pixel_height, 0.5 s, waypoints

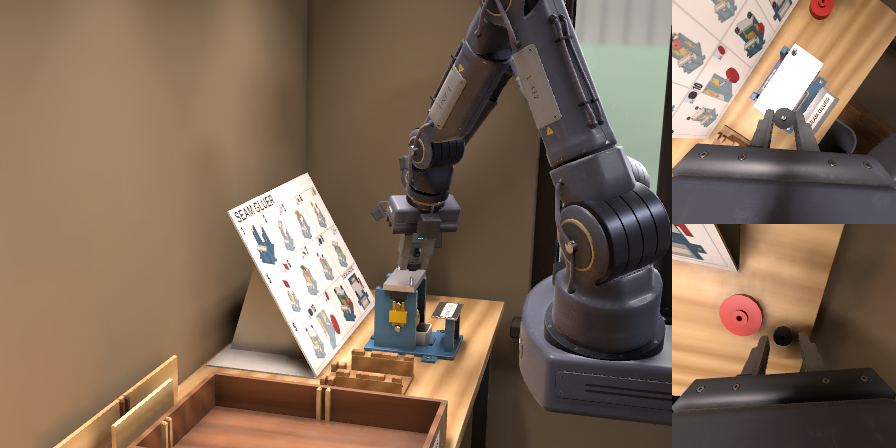R 178 516 1827, 0 100 -1, 0 1 100, 38. L 138 387 1502, -10 93 36, 97 1 25, 26. Base. Camera 552, 0 21 98, 100 -2 0

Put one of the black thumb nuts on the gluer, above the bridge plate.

R417281037 L412265158500500500474 B500500500
